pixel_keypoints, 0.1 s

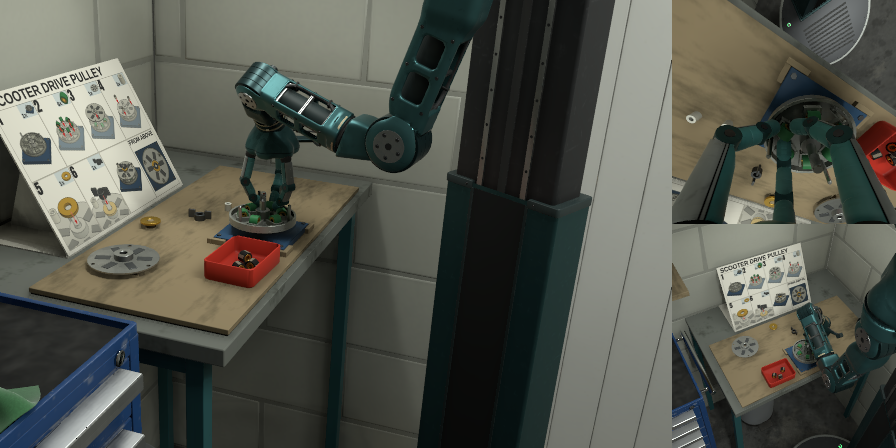R -123 -44 1511, -5 93 37, -29 34 -89, 16, tips 0 -14 151, 15 9 152, -15 9 151. Base. Camera 594, 6 -93 -37

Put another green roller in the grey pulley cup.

R436373500438459502430469498t500498500i503502500m497502500 B500500500
